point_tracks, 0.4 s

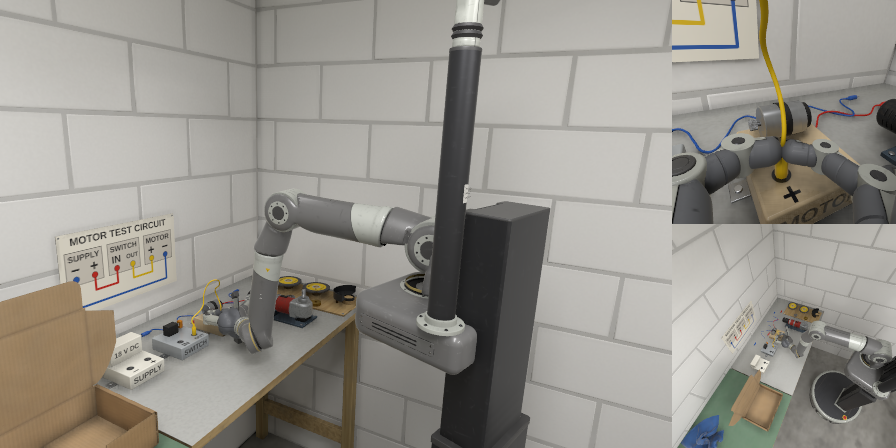R -393 297 1492, -60 -10 79, 80 -7 60, 0, tips 0 -14 158, 30 108 169, 0 8 159, -30 108 169. Base. Camera 1561, 3 -98 -22
0: (234.1, 320.1, 1.396)
1: (216.5, 311.0, 1.486)
2: (222.1, 309.9, 1.498)
3: (0.000, -0.014, 0.158)
4: (0.030, 0.108, 0.169)
5: (0.000, 0.008, 0.159)
6: (-0.030, 0.108, 0.169)
base: (0.000, 0.000, 0.000)

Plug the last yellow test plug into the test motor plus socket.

0: (234.0, 318.9, 1.396)
1: (216.5, 310.4, 1.486)
2: (222.2, 309.2, 1.498)
3: (0.000, -0.002, 0.151)
4: (0.030, 0.104, 0.171)
5: (0.000, -0.011, 0.148)
6: (-0.030, 0.104, 0.171)
